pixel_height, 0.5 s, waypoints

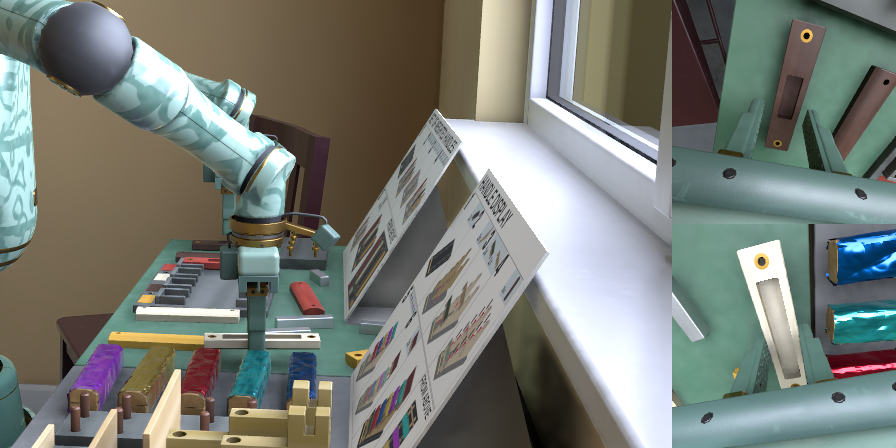R -84 426 1322, 0 100 1, 10 1 -99, 29. L -173 414 1921, 0 100 1, 6 1 -100, 40. Camera 460, 1 21 98, 100 -4 0

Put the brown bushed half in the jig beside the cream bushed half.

R244292065500504500471 L228224046
